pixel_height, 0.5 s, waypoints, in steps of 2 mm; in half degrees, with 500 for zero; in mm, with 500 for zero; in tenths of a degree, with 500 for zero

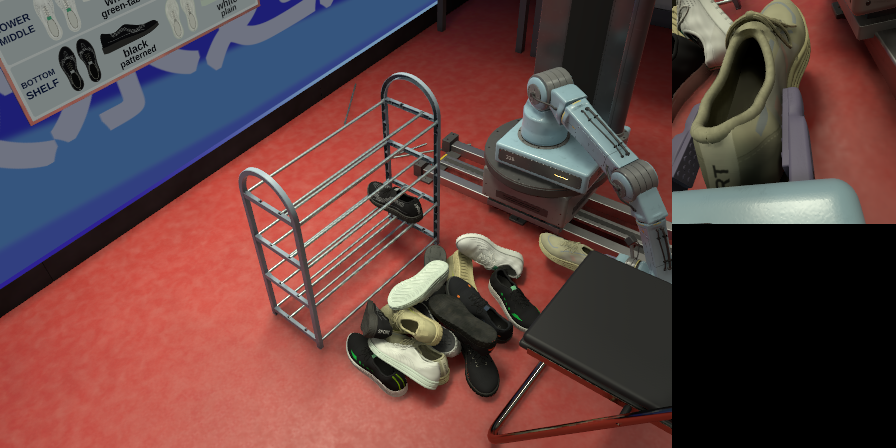R 680 1477 1377, -74 12 67, 67 0 74, 54. Base. Camera 1593, -7 67 74, 99 10 0

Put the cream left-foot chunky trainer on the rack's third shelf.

R555246104501498503491 B500500500
